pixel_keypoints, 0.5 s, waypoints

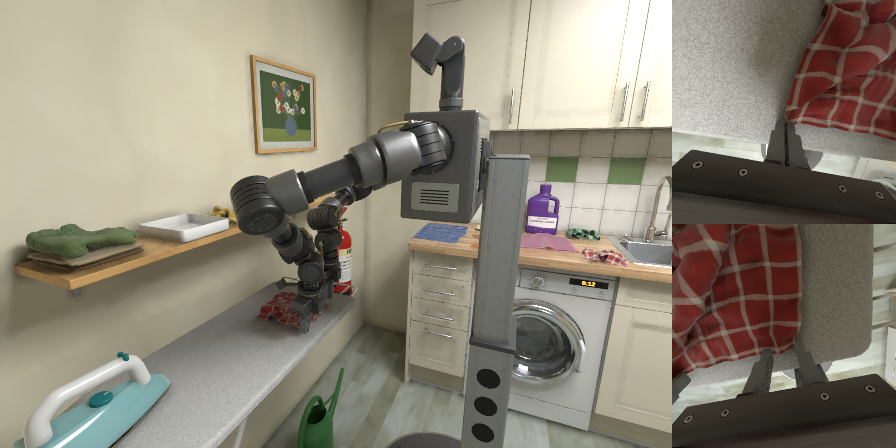R -32 255 1224, -3 97 25, 44 -21 87, 32. L -94 313 1063, -12 92 36, 46 -27 85, 2. Base. Camera 1451, -1 -97 -23

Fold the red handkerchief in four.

R491572500486625500493616500 L472603500469652496467656503 B500500500
